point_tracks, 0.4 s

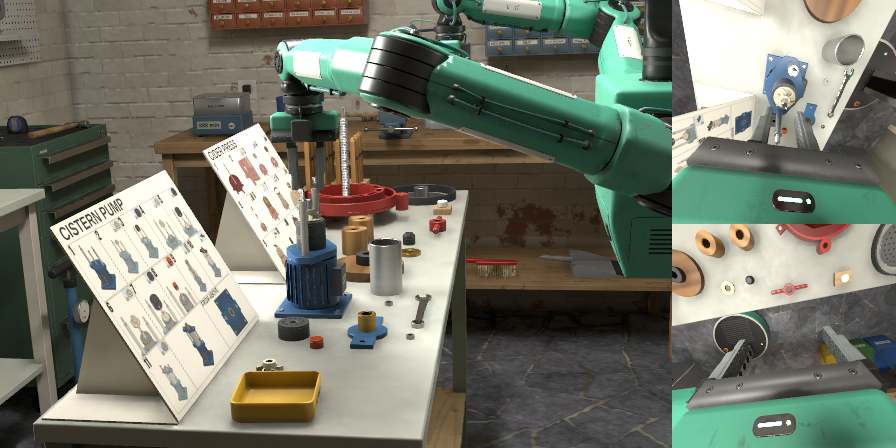R 258 -291 2101, 4 97 22, 18 -23 96, 110. L -49 -72 1612, 4 97 22, 99 -1 -15, 33. Base. Camera 521, -4 -97 -23
0: (448.8, 39.3, 2.075)
1: (447.7, 96.4, 2.039)
2: (451.4, 91.0, 2.164)
10: (303.4, 112.0, 1.585)
11: (321.9, 181.3, 1.608)
12: (291.9, 181.8, 1.616)
base: (0.000, 0.000, 0.000)

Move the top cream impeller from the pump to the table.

0: (448.6, 39.1, 2.073)
1: (447.6, 96.2, 2.038)
2: (451.2, 90.7, 2.162)
10: (305.6, 135.0, 1.601)
11: (323.5, 203.4, 1.623)
12: (294.0, 203.4, 1.633)
